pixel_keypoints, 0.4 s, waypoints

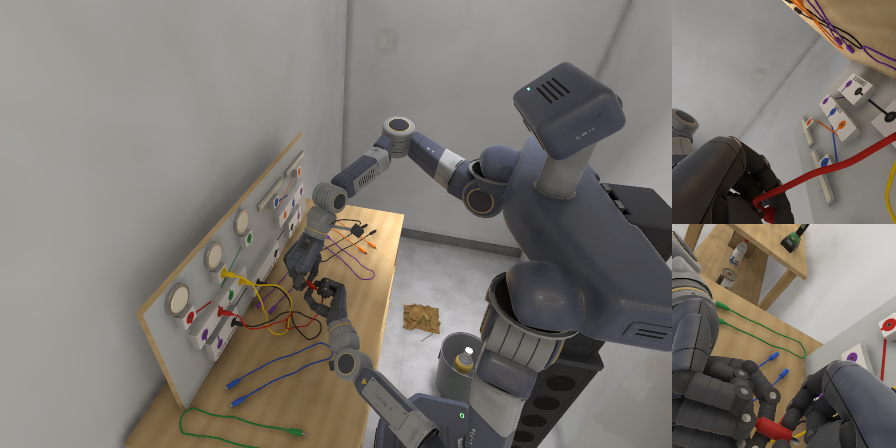R -78 158 935, -6 79 61, -55 48 -68, 1, tips 18 34 106, 19 56 106, 6 45 63, -10 43 56, -22 42 51. L -72 156 931, -81 -53 26, -54 49 -69, 0, tips 19 -40 104, 20 -50 107, 6 -45 64, -10 -41 57, -22 -42 51. Base. Camera 878, 2 -80 -59

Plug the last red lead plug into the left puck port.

R469536500473581506464593496t499490500i498511501m500498506r500498505l501497503 L510629498469592495476582500t500490495i502510494m500500499r499498499l500500500 B500500500
